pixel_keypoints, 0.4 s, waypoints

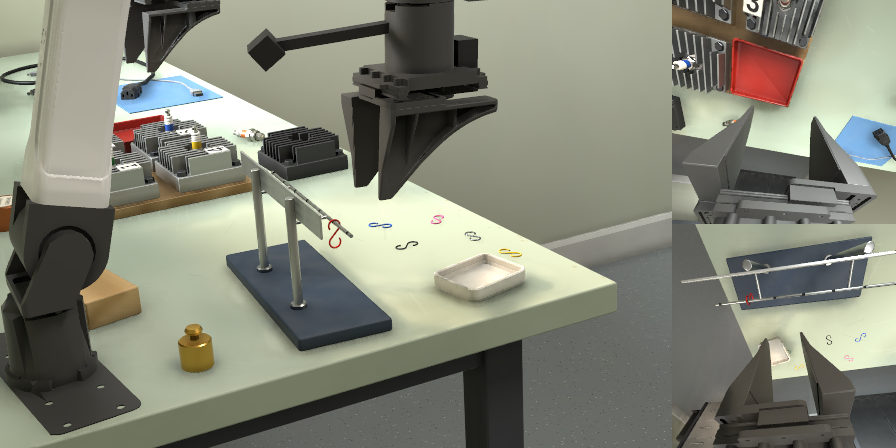R 31 -37 939, 2 95 30, -44 -26 86, 41. L -259 -218 1479, 4 94 33, -50 -27 82, 75. Camera 383, -7 -94 -33

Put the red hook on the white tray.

R523252465530482473510460460
